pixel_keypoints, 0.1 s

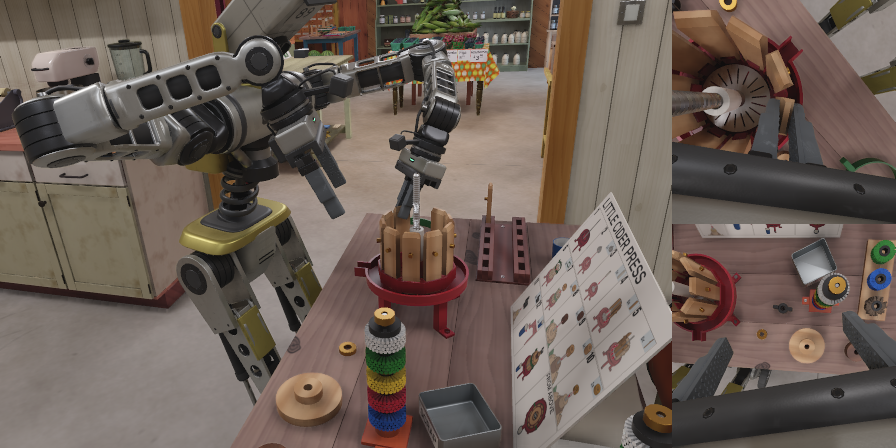R 0 -45 755, 48 81 35, -3 41 -91, 110. L 136 -27 1086, -34 90 25, -34 -37 86, 11. Base. Camera 1394, -6 -91 -41

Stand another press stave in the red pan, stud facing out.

L587402501562479499568485504 B500500500
